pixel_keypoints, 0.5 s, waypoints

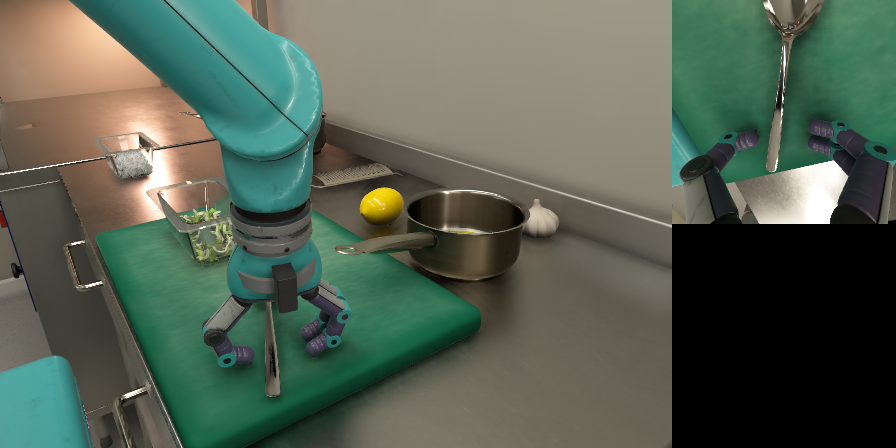R -50 116 436, -2 86 52, 94 -16 29, 44, tips 0 -30 108, 10 28 109, -10 29 109. Camera 1208, -3 -91 -40

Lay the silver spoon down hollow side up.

R434481474402671476479646480t500500500i500500500m500500500
